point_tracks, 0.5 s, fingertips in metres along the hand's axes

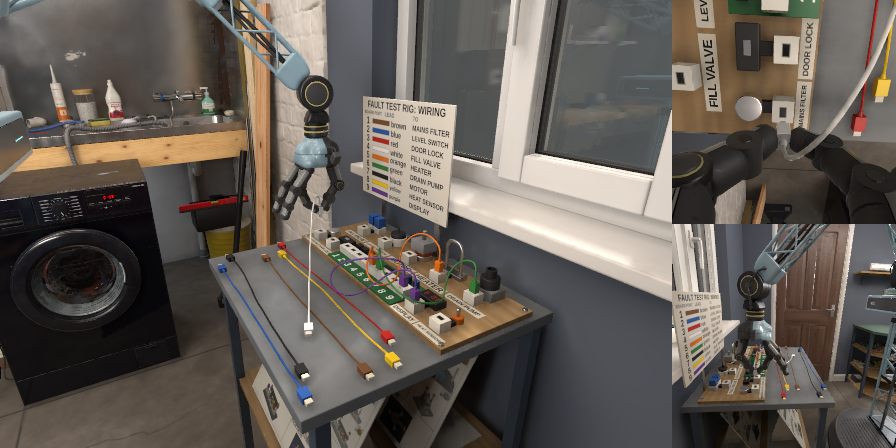R -43 -52 1066, 3 93 36, -88 19 -43, 5, tips 0 -16 175, 30 107 170, 0 13 177, -30 107 170. Base. Camera 447, -2 -93 -36
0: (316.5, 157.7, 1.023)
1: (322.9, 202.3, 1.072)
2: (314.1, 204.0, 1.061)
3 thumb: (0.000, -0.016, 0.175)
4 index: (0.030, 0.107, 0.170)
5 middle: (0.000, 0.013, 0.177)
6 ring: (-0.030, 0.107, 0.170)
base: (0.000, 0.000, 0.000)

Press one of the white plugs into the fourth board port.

0: (333.9, 141.1, 0.940)
1: (338.0, 190.8, 0.986)
2: (330.7, 191.9, 0.977)
3 thumb: (0.000, 0.003, 0.166)
4 index: (0.030, 0.097, 0.176)
5 middle: (0.000, -0.017, 0.161)
6 ring: (-0.030, 0.097, 0.175)
